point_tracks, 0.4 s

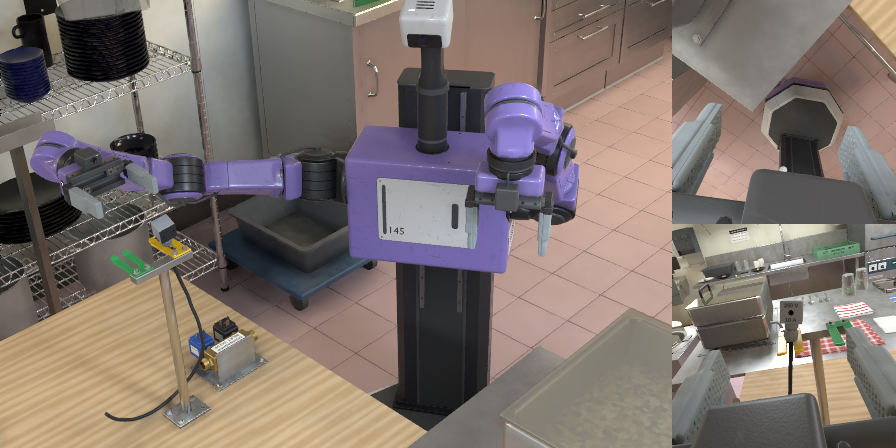R -340 -45 1548, 70 34 -63, -72 39 -58, 94. L 258 26 1456, 5 86 51, -96 -10 26, 94. Base. Camera 1084, -5 -86 -51
0: (83.2, 171.6, 1.624)
1: (152.4, 181.9, 1.581)
2: (92.4, 208.4, 1.515)
10: (509.6, 169.9, 1.395)
11: (468.5, 236.7, 1.471)
12: (544.7, 244.3, 1.442)
base: (0.000, 0.000, 0.000)

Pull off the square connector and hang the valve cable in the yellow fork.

0: (78.3, 168.2, 1.632)
1: (147.2, 178.4, 1.590)
2: (87.4, 204.7, 1.523)
10: (509.9, 170.2, 1.395)
11: (468.8, 237.0, 1.471)
12: (545.0, 244.6, 1.442)
